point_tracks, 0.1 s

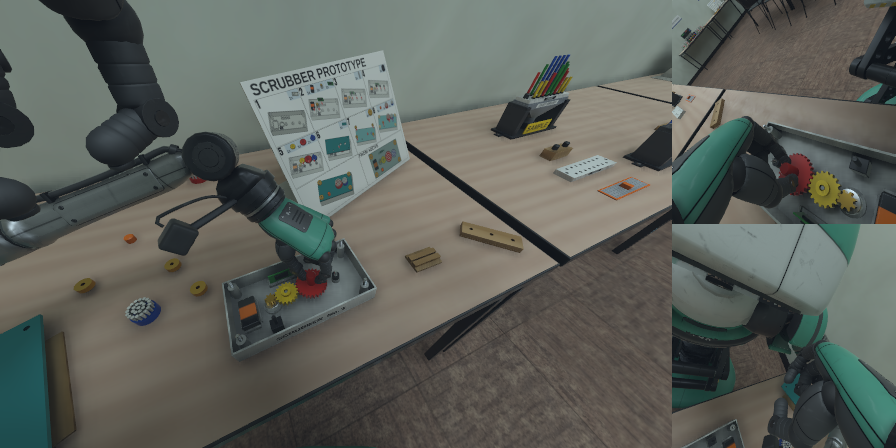R -106 -13 94, 0 70 71, -41 65 -64, 10, tips 18 29 106, 17 65 108, 6 43 74, -10 40 66, -22 39 60. L -41 85 369, 0 70 72, -97 -17 17, 4, tips 16 -34 124, 16 -60 125, 6 -45 63, -10 -42 56, -22 -41 51. Base. Head 0 26. Camera 372, 0 -70 -72
0: (-846.9, -866.6, 0.020)
1: (119.8, 173.6, 0.104)
2: (38.4, 213.9, 0.085)
3: (0.018, 0.029, 0.106)
4: (0.017, 0.065, 0.108)
5: (0.006, 0.043, 0.074)
6: (-0.010, 0.040, 0.066)
7: (-0.022, 0.039, 0.060)
10: (302.2, 224.0, 0.283)
11: (303.0, 273.1, 0.371)
12: (316.8, 276.1, 0.367)
13: (0.016, -0.034, 0.124)
14: (0.016, -0.060, 0.125)
15: (0.006, -0.045, 0.063)
16: (-0.010, -0.042, 0.056)
17: (-0.022, -0.041, 0.051)
base: (0.000, 0.000, 0.000)
head: (0.000, 0.448)

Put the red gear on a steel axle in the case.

5: (0.006, 0.043, 0.073)
6: (-0.010, 0.041, 0.066)
7: (-0.021, 0.039, 0.060)
10: (302.2, 224.0, 0.283)
11: (302.7, 273.0, 0.371)
12: (317.1, 276.1, 0.367)
13: (0.016, -0.033, 0.124)
14: (0.016, -0.061, 0.125)
16: (-0.011, -0.042, 0.056)
17: (-0.021, -0.041, 0.051)
